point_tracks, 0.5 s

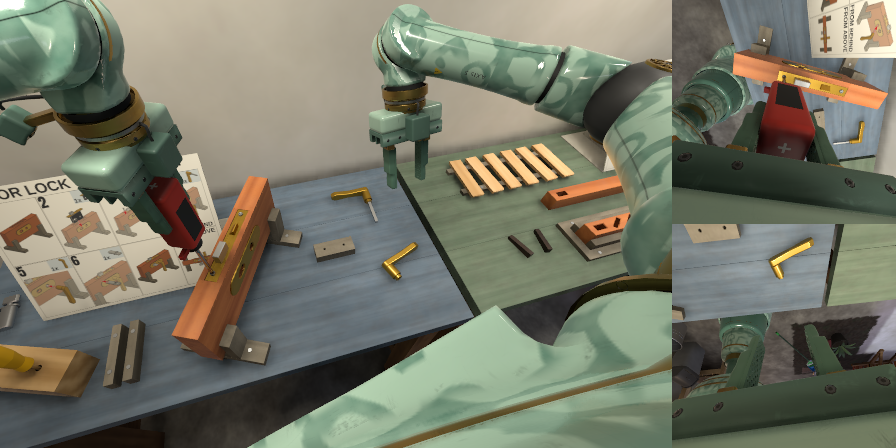R 127 -86 548, 14 84 53, 92 -31 25, 48. L -216 -19 395, 0 60 80, 15 -79 59, 42. Base. Camera 674, 0 -60 -80
0: (404.0, 106.5, 0.485)
1: (388.7, 180.7, 0.540)
2: (421.1, 170.6, 0.557)
10: (115.7, 130.6, 0.299)
11: (179.5, 191.2, 0.413)
12: (156.9, 227.6, 0.376)
base: (0.000, 0.000, 0.000)

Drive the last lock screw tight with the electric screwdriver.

0: (403.6, 106.3, 0.486)
1: (388.5, 180.5, 0.541)
2: (420.8, 170.3, 0.558)
10: (120.8, 136.6, 0.305)
11: (180.8, 197.7, 0.416)
12: (161.6, 227.9, 0.385)
